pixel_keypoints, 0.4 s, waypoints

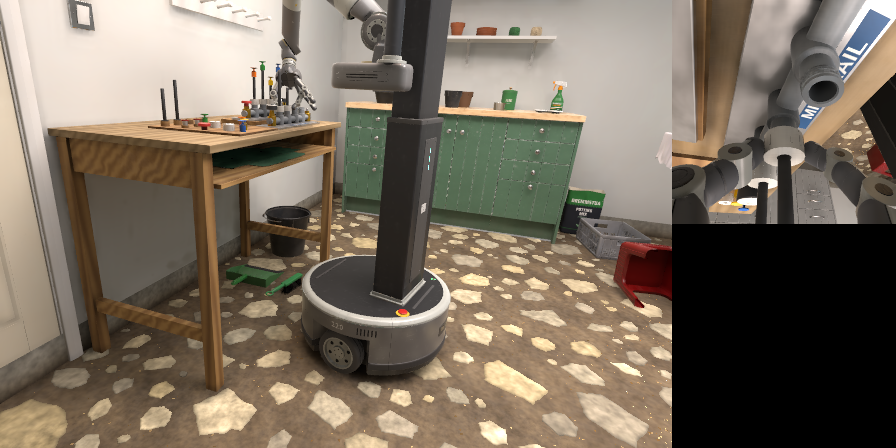R -207 -509 1706, -1 98 -20, 100 1 -3, 31, tips 0 -28 176, 30 112 167, 0 26 178, -30 112 167. Base. Camera 999, 5 -95 -32

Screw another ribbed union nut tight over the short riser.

R461284495449321506455321494t500510497i500491505m500484495r500487508 B500500500
